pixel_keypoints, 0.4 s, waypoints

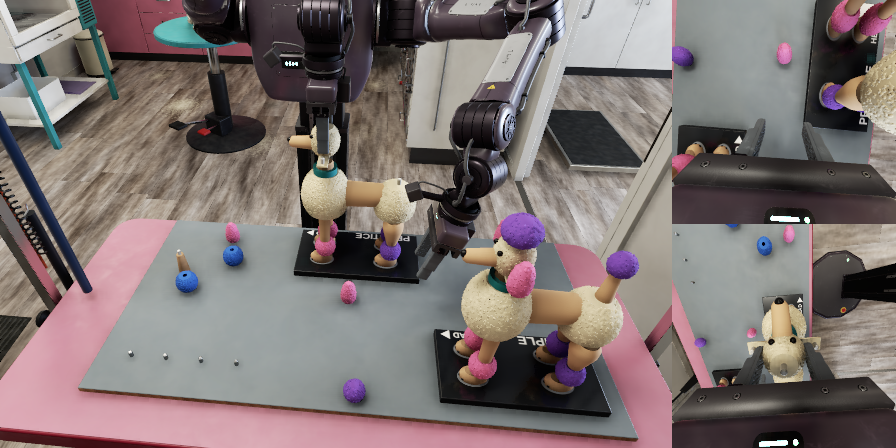R -20 -159 809, 0 77 64, 9 -63 77, 54. L 164 70 824, -31 72 62, 9 -63 77, 51. Base. Camera 703, 0 -77 -63

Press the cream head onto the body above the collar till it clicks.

R487289514486394520490370506 L616485500 B500500500
